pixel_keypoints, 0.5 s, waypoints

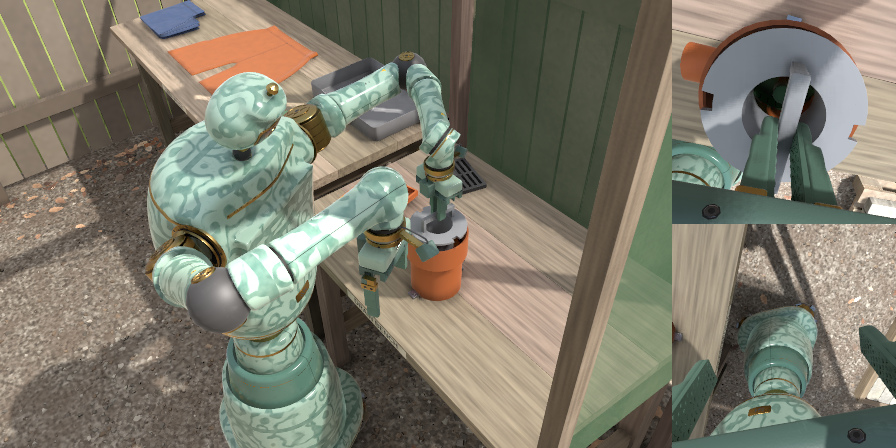R 91 107 1085, 10 74 67, -45 63 -63, 110. L 246 -27 1490, 10 74 67, 54 53 -66, 11. Base. Camera 1250, -10 -74 -67

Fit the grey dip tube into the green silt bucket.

R547516500 L601435512603496513597490508 B500500500
